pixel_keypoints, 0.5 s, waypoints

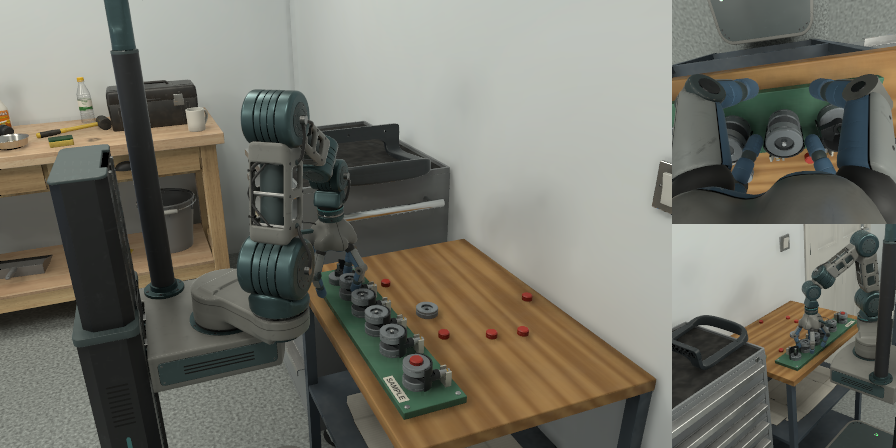R -3 132 1370, 5 92 40, 55 -36 76, 87, tips 0 -52 158, 52 0 157, 0 54 158, -54 0 157. Base. Camera 714, -3 -92 -39

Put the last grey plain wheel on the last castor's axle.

R495504496486588498510560494t500499500i500500500m500497500r502500500 B500500500
